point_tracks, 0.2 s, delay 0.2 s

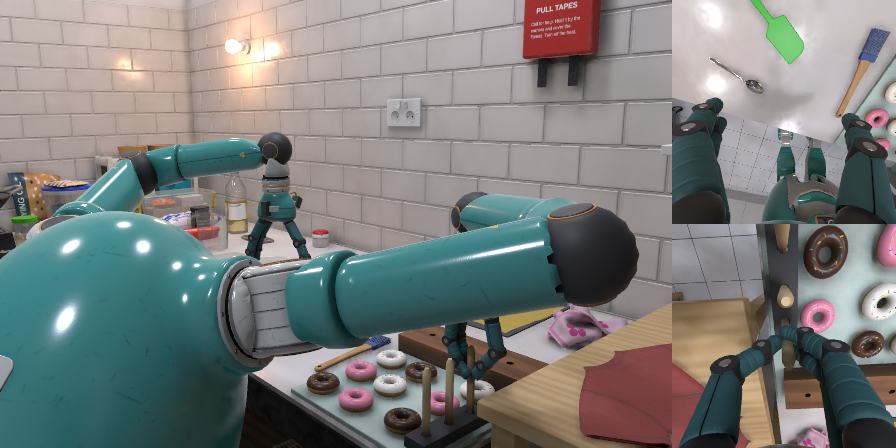R 208 219 887, 2 98 20, -63 -14 76, 0, tips 0 -9 144, 12 3 145, -12 6 146. L -122 78 1239, 2 98 19, 82 9 -56, 126, tips 0 75 145, 12 -74 147, -12 -74 147. Base. Camera 1246, -2 -98 -19
0: (474.3, 291.3, 0.863)
1: (477.1, 369.0, 0.879)
2: (466.5, 364.7, 0.894)
3: (0.000, -0.009, 0.144)
4: (0.012, 0.003, 0.145)
5: (-0.012, 0.006, 0.146)
10: (275.7, 203.8, 1.217)
11: (305.1, 264.1, 1.199)
12: (252.2, 255.3, 1.280)
13: (0.000, 0.075, 0.145)
14: (0.012, -0.074, 0.147)
15: (-0.012, -0.074, 0.147)
base: (0.000, 0.000, 0.000)

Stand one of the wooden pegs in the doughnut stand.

0: (474.3, 286.1, 0.862)
1: (477.2, 364.1, 0.878)
2: (466.5, 359.8, 0.893)
3: (0.000, -0.004, 0.142)
4: (0.012, 0.002, 0.144)
5: (-0.012, 0.000, 0.143)
